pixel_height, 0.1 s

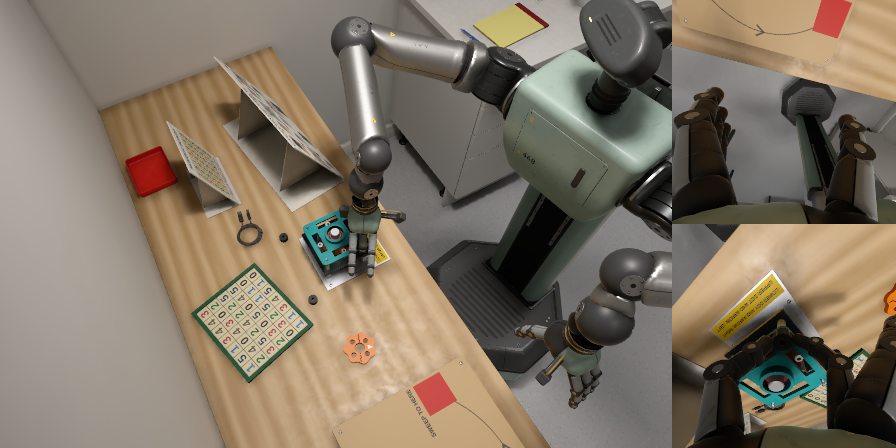R 30 1104 615, -1 100 -5, -10 -5 -99, 21, tips 0 -22 143, 23 103 128, 0 17 147, -23 103 129. L 368 945 256, 0 100 0, -60 0 80, 126, tips 0 76 145, 23 -74 147, 0 -74 147, -23 -74 147. Base. Camera 1222, -3 86 51, 100 4 0

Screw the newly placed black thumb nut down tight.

R362238119500559500484t500505498i500500500m500489496r500501499 L550361276 B500500500
